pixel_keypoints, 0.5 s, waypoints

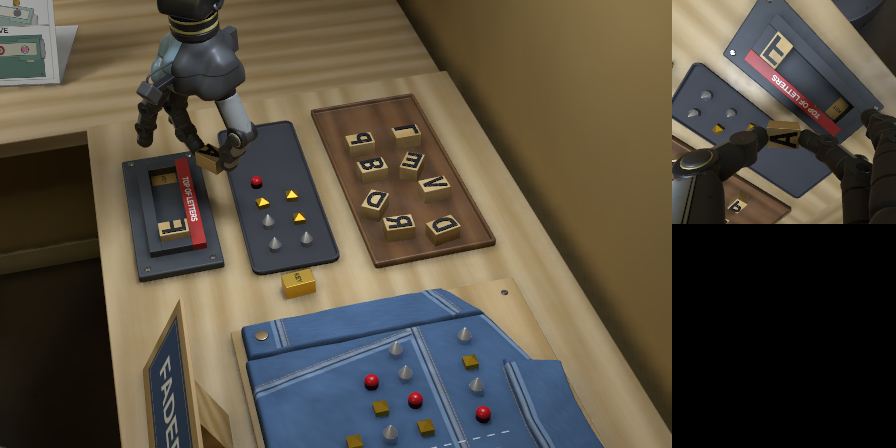R -166 -101 1348, 3 76 65, -79 -39 48, 32, tips 0 -30 176, 30 95 177, 0 26 178, -30 95 176. Camera 873, -2 -76 -65

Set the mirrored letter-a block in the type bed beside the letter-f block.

R321313472348427485320431463t500512497i500500500m500482494
